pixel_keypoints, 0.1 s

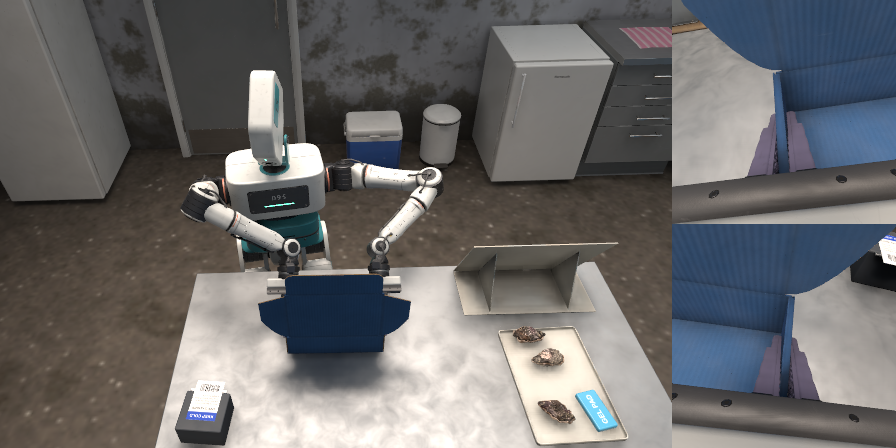R -143 331 1581, 2 99 -14, -100 2 0, 9. L 138 326 1583, 2 97 -25, -100 2 0, 10. Base. Camera 1333, -2 -75 -66

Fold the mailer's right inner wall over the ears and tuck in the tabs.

R452603501455662499449663499 L543602504541661502548661502 B500500500
